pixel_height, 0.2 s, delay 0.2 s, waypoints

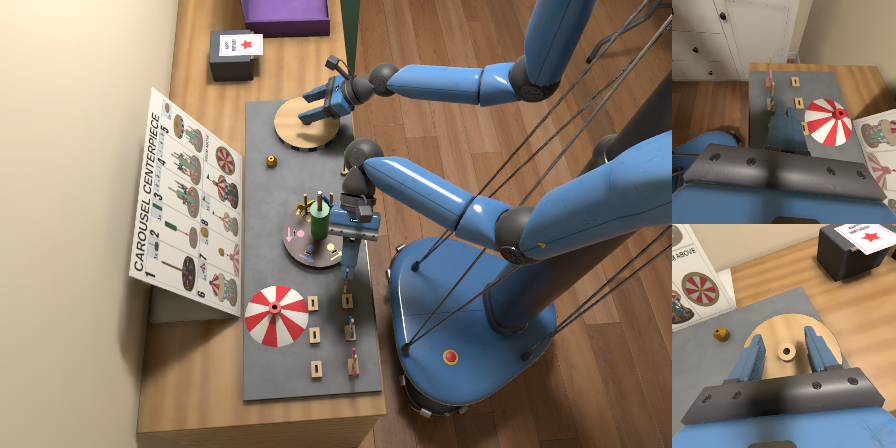R -45 1009 860, -81 58 11, 14 0 99, 56. L 47 939 390, -12 62 -78, -99 0 15, 3. Base. Camera 1090, 2 88 47, 100 -3 0

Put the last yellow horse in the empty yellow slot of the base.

R306106082 L339246158499557500497 B500500500
